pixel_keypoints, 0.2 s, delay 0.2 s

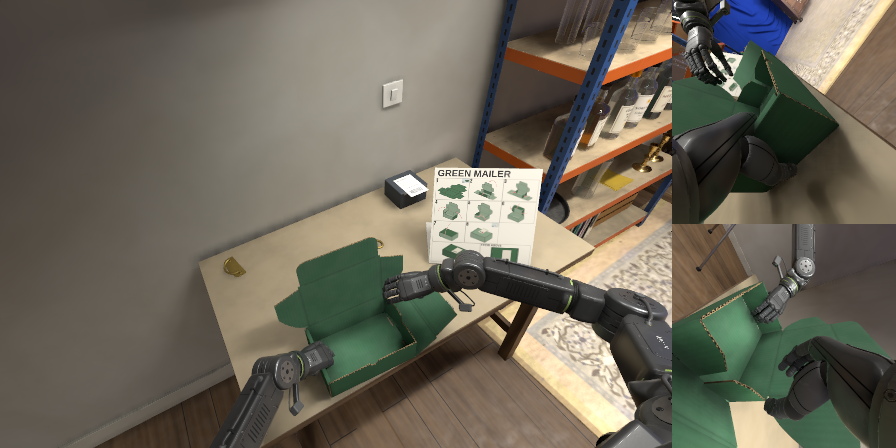R 158 186 909, -27 35 90, -94 12 -33, 39, tips 13 13 104, 18 65 105, 3 65 105, -10 65 102, -24 67 91. L -38 362 903, 0 52 86, -86 44 -27, 9, tips 11 -28 105, 17 -48 105, 3 -52 104, -10 -53 102, -23 -56 92. Base. Camera 1672, -8 -73 -68

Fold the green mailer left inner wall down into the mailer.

R583594500572604501550611499t500500500i500500500m500500500r500500500l500500500 L479698495478716497490704497t500503500i500496500m500499500r500498500l500499500 B500500500
